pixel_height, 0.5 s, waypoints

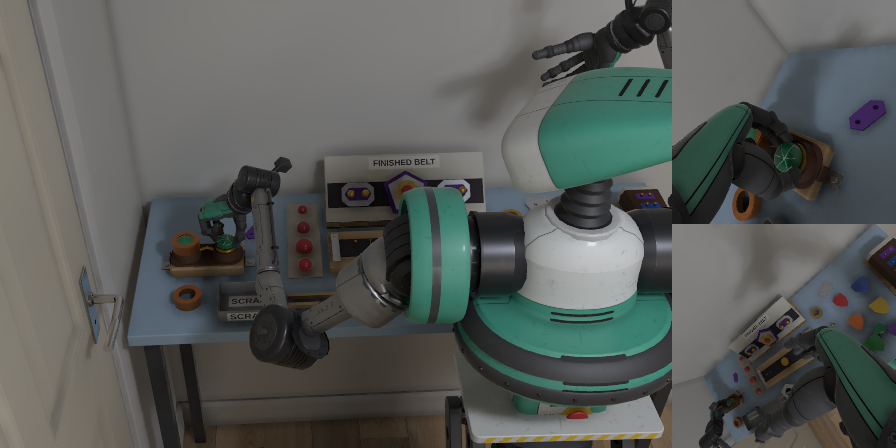R 370 706 1323, -91 40 6, 36 73 58, 96, tips 15 -12 123, 21 106 124, 4 106 125, -13 107 122, -28 104 102. L -219 1101 1324, -1 100 0, 83 1 -56, 33, tips 16 -25 124, 23 -71 125, 6 -73 125, -10 -40 65, -21 -39 59. Base. Camera 1171, 0 63 78, 100 0 0

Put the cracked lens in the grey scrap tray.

R543067465 L227233084500499500483t500490498i499506499m500507498r500500495l501499496 B500500500
